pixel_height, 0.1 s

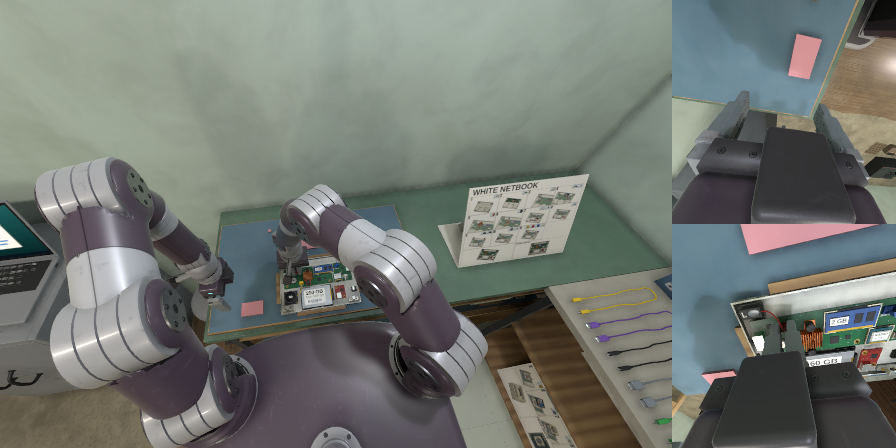R -136 813 383, -1 100 3, 99 1 16, 10. L -323 729 277, 0 100 0, 15 0 -99, 94. Base. Camera 854, 0 81 58, 100 0 0

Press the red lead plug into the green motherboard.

R296271033501500500490 L226290125500500500500 B500500500
